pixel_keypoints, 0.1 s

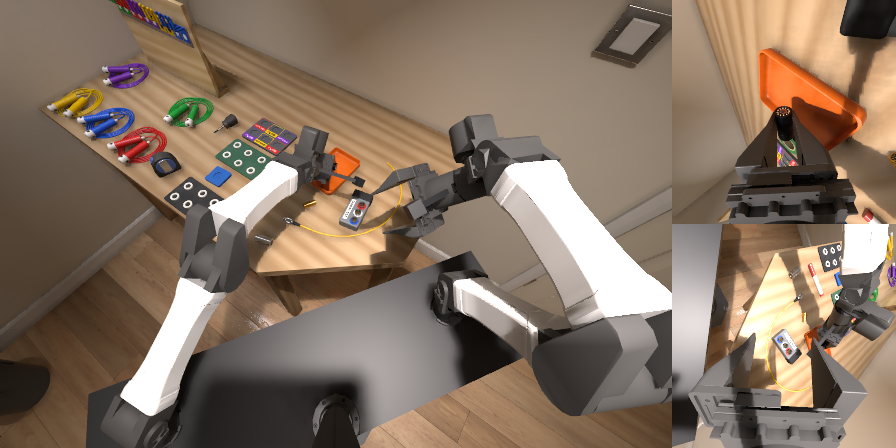R 89 -22 541, -63 22 75, -33 -94 0, 75. L -10 -172 828, 11 -29 95, -22 93 31, 22. Camera 689, 0 -49 -87

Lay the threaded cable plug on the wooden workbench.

L490425515495426511497410515
